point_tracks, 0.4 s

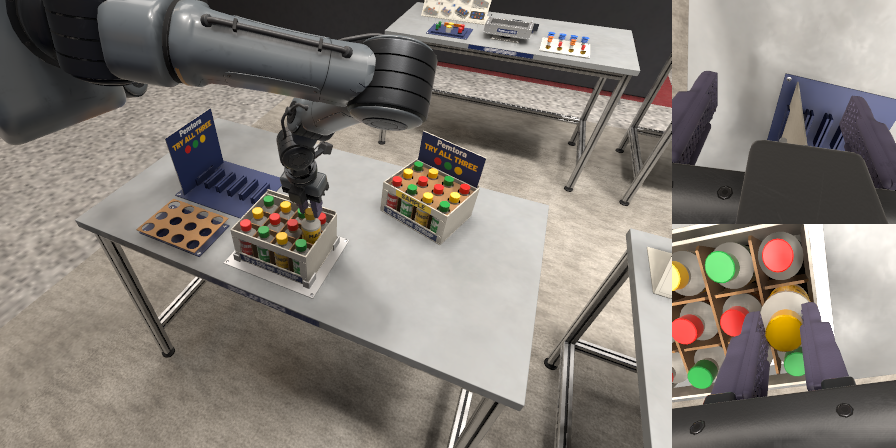R -61 -37 973, 9 55 83, 91 30 -30, 27. L -414 -507 1324, 3 69 72, 93 24 -27, 94. Base. Camera 826, 1 -73 -68
0: (301.8, 175.6, 0.873)
1: (301.3, 205.1, 0.980)
2: (318.5, 210.6, 0.966)
10: (199.5, 31.6, 1.238)
11: (224.3, 71.7, 1.309)
12: (195.0, 67.0, 1.340)
base: (0.000, 0.000, 0.000)

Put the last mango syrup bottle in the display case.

0: (303.0, 194.9, 0.909)
1: (307.1, 222.9, 1.012)
2: (314.3, 225.3, 1.005)
10: (199.5, 31.7, 1.238)
11: (224.3, 71.8, 1.309)
12: (195.0, 67.0, 1.340)
